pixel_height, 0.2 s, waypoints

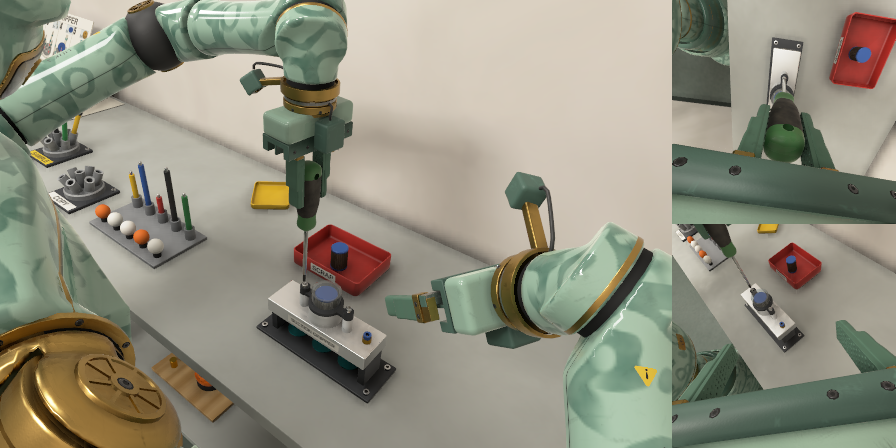R 133 346 379, -28 66 70, 93 0 38, 110. L -22 333 553, 0 100 0, 68 0 73, 32. Base. Camera 614, 3 57 82, 100 -5 0

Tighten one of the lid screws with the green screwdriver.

R444291269500500500501 L307191281500500500490 B500500500
